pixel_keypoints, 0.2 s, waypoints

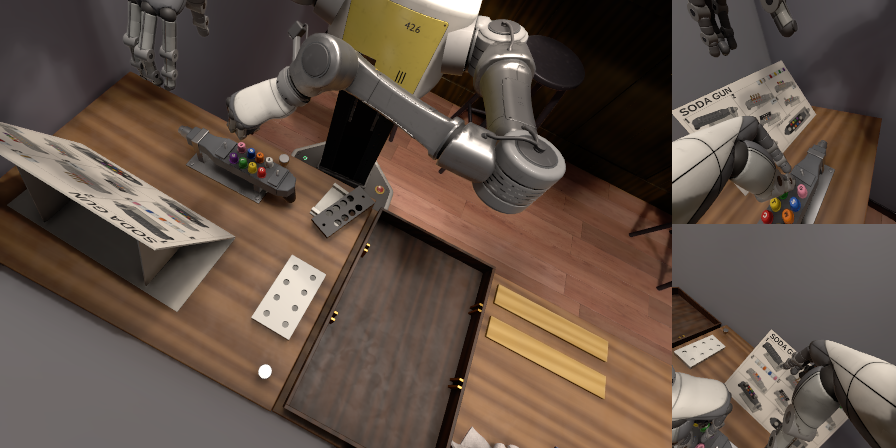R -224 -256 513, -19 41 89, -34 82 -46, 104, tips 9 -10 133, 25 112 135, 7 113 135, -11 113 131. L -182 -206 693, -34 11 93, 86 -37 36, 0, tips 17 -40 134, 18 -60 136, 7 -47 80, -11 -44 71. Base. Camera 766, 19 -42 -89

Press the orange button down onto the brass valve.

R331127500 L419302509418351506410356506t501496500i501504500m500500499r500500500 B500500500
